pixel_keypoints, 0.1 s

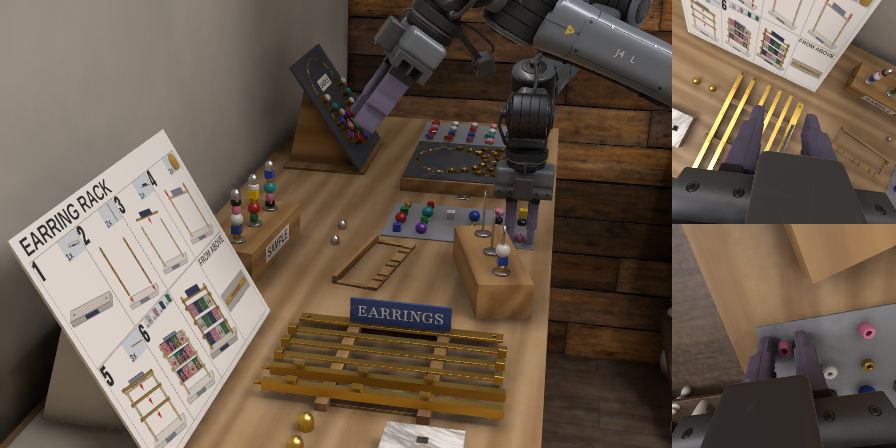R 312 18 1721, -1 93 36, -98 -9 20, 23. L 37 -135 1251, -58 77 27, -5 -37 93, 40. Base. Camera 655, 1 -93 -36

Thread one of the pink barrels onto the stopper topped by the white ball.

R687414500691515501673513499 L588216500 B500500500
